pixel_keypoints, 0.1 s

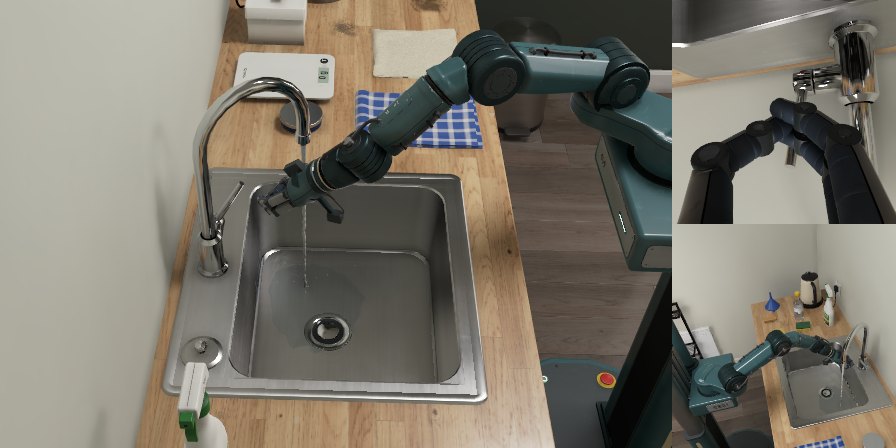R -120 -38 1478, -73 30 61, -30 66 -68, 0, tips 0 -2 117, 10 -2 121, -10 -2 121. Camera 2031, 2 -71 -70

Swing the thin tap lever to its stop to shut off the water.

R464430506415456503412467503t500494503i500508503m500508503
